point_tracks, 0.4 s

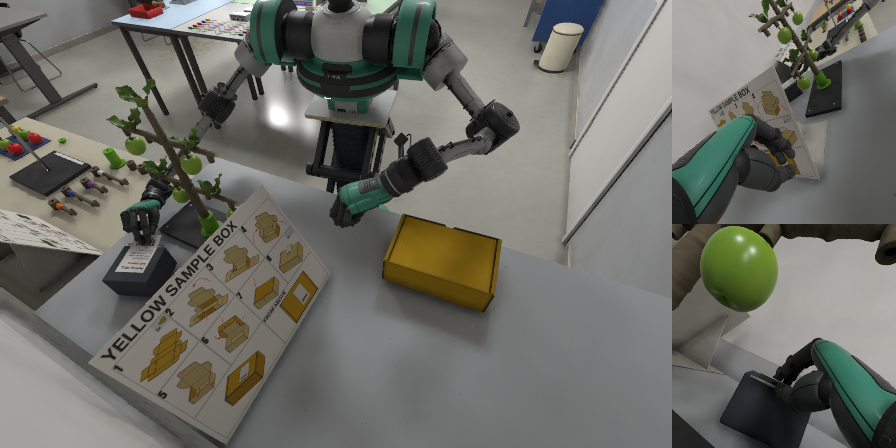R -508 44 850, 22 95 -24, -9 -22 -97, 0, tips 15 44 122, 24 53 126, 7 55 125, -10 40 62, -21 39 56. L 26 -8 711, -20 66 72, 98 8 20, 5, tips 15 -37 125, 24 -57 125, 7 -56 125, -10 -40 66, -22 -39 60. Base. Camera 1497, -6 -66 -75
0: (143.0, 197.9, 0.879)
1: (148.7, 240.0, 0.860)
2: (143.7, 238.7, 0.841)
3: (0.015, 0.044, 0.122)
4: (0.024, 0.053, 0.126)
5: (0.007, 0.055, 0.125)
6: (-0.010, 0.040, 0.062)
7: (-0.021, 0.039, 0.056)
10: (360.0, 178.9, 0.624)
11: (351.8, 220.0, 0.713)
12: (341.1, 219.2, 0.708)
13: (0.015, -0.037, 0.125)
14: (0.024, -0.057, 0.125)
15: (0.007, -0.056, 0.125)
16: (-0.010, -0.040, 0.066)
17: (-0.022, -0.039, 0.060)
base: (0.000, 0.000, 0.000)

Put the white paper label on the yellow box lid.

0: (146.2, 188.5, 0.897)
1: (151.0, 229.3, 0.875)
2: (146.2, 227.6, 0.855)
3: (0.021, 0.078, 0.101)
4: (0.017, 0.029, 0.112)
5: (0.004, 0.034, 0.112)
6: (-0.010, 0.040, 0.059)
7: (-0.021, 0.040, 0.053)
10: (359.7, 179.0, 0.624)
11: (351.6, 220.2, 0.713)
12: (340.8, 219.3, 0.708)
13: (0.015, -0.036, 0.125)
15: (0.007, -0.057, 0.125)
